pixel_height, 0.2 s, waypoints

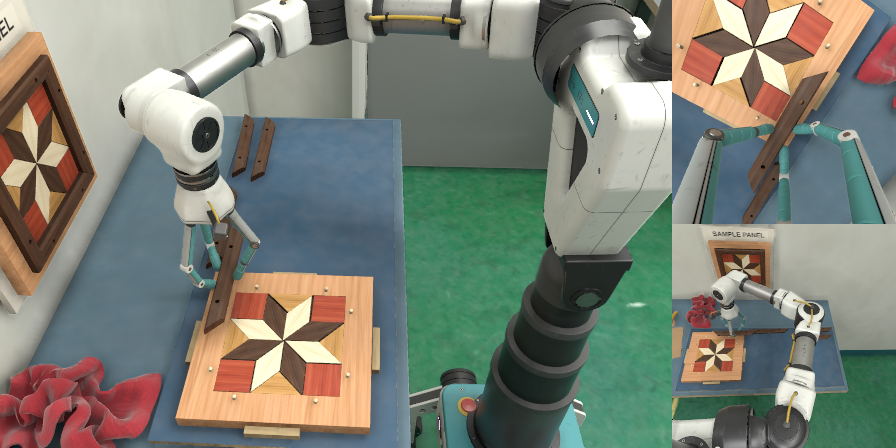R -201 724 634, 0 100 1, -100 0 6, 32, tips 0 -24 199, 19 11 199, -19 11 199. Base. Camera 799, -1 70 72, 100 2 0

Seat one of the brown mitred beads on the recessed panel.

R213325059500500501485t500504499i499497499m502497499 B500500500
